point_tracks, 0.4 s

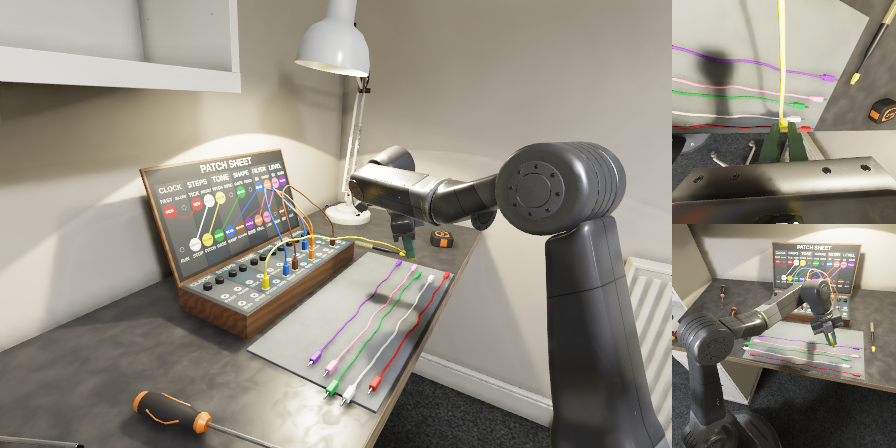R 178 64 856, 28 80 52, 16 -58 80, 10. Camera 1183, 5 -94 -33
0: (400.2, 208.4, 0.793)
1: (409.5, 253.7, 0.844)
2: (409.4, 245.8, 0.868)

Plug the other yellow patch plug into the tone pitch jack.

0: (412.4, 183.7, 0.758)
1: (403.4, 229.7, 0.826)
2: (406.7, 225.1, 0.839)
